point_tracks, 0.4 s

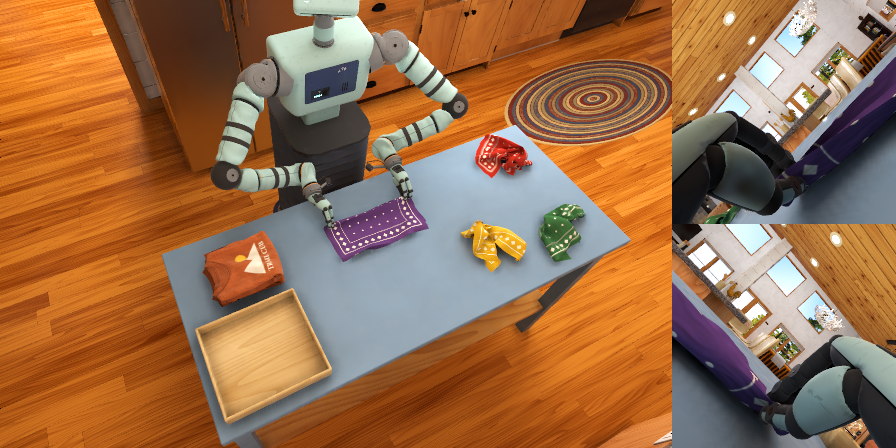R -18 4 1492, 27 92 27, 34 18 -92, 0, tips 13 30 105, 17 42 105, 5 42 106. L 243 -95 1570, 28 92 28, -34 -18 92, 0, tips 14 -34 103, 18 -46 104, 4 -47 104. Base. Camera 2098, 3 -57 -82
0: (319.6, 190.4, 1.459)
1: (328.5, 223.8, 1.501)
2: (330.5, 224.9, 1.483)
3: (0.013, 0.030, 0.105)
4: (0.017, 0.042, 0.105)
5: (0.005, 0.042, 0.106)
10: (396.0, 163.4, 1.536)
11: (402.8, 195.7, 1.579)
12: (405.6, 196.4, 1.560)
13: (0.014, -0.034, 0.103)
14: (0.018, -0.046, 0.104)
15: (0.004, -0.047, 0.104)
base: (0.000, 0.000, 0.000)

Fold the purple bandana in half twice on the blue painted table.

0: (322.0, 189.3, 1.425)
1: (330.0, 222.6, 1.476)
2: (332.2, 224.1, 1.458)
3: (0.015, 0.051, 0.096)
4: (0.016, 0.026, 0.098)
5: (0.004, 0.034, 0.102)
10: (400.4, 161.3, 1.503)
11: (405.4, 193.8, 1.554)
12: (408.3, 195.0, 1.536)
13: (0.015, -0.049, 0.096)
14: (0.017, -0.036, 0.100)
15: (0.004, -0.043, 0.102)
